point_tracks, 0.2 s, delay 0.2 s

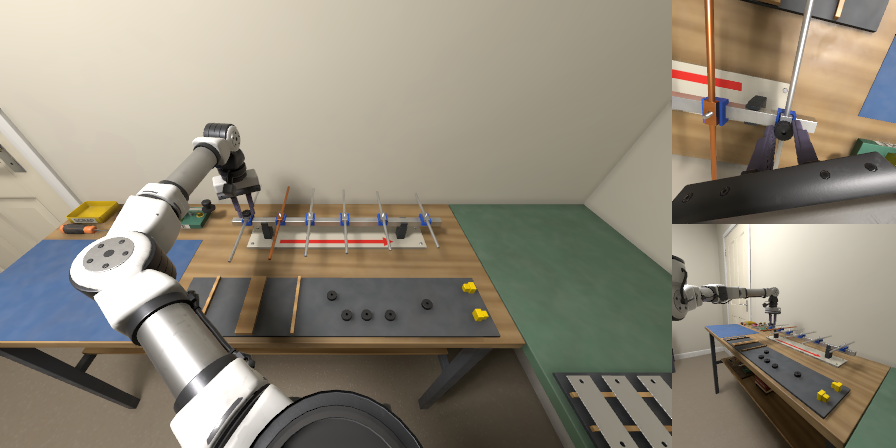R -268 -37 725, 1 74 67, -91 28 -30, 24. Base. Head 0 42. Camera 1367, 0 -74 -67
0: (233.8, 175.3, 0.645)
1: (252.7, 208.7, 0.732)
2: (237.5, 212.5, 0.718)
base: (0.000, 0.000, 0.000)
head: (0.002, 0.731)

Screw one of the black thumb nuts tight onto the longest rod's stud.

0: (233.1, 175.5, 0.644)
1: (255.2, 209.3, 0.729)
2: (234.7, 212.0, 0.721)
